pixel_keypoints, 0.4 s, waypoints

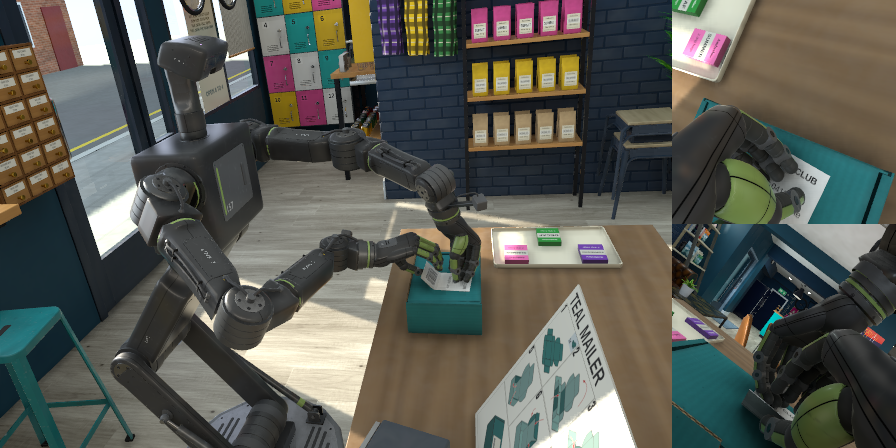R 212 96 1212, 77 57 29, 64 -71 -28, 20, tips 17 28 125, 21 63 125, 4 63 125, -13 64 122, -27 66 110. L 274 114 1182, -10 99 10, -77 -1 -64, 13, tips 15 -32 124, 21 -60 125, 4 -60 125, -12 -63 122, -28 -65 110. Base. Camera 1523, -12 -91 -40

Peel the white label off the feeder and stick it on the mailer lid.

R551518501583574501598552499t491494499i500502500m500502500r500502500l500502500 L630499502617581500629579504t500500500i501494501m500493503r499498501l500500500 B500500500
